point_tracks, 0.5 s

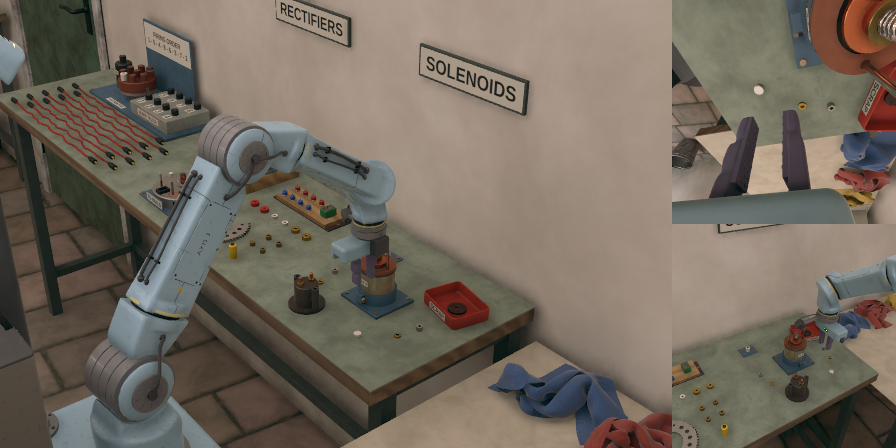R 63 95 1819, 1 88 48, 79 -30 53, 24. Camera 1080, -1 -88 -48
0: (367.8, 217.5, 1.762)
1: (358.6, 275.1, 1.807)
2: (376.1, 267.8, 1.831)

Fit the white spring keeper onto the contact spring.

0: (361.6, 260.9, 1.763)
1: (352.5, 317.5, 1.809)
2: (370.1, 309.6, 1.832)
